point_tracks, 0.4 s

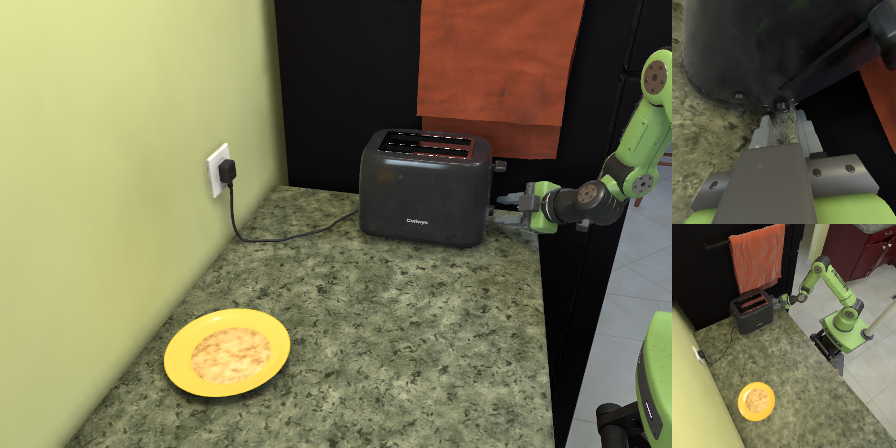R 357 -28 1251, -52 4 85, 16 -98 15, 34. Camera 678, -3 -85 -52
0: (550.2, 206.0, 1.149)
1: (501.7, 222.4, 1.247)
2: (504.7, 197.4, 1.255)

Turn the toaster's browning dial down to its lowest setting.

0: (570.0, 189.9, 1.126)
1: (517.5, 223.1, 1.207)
2: (521.3, 186.4, 1.239)
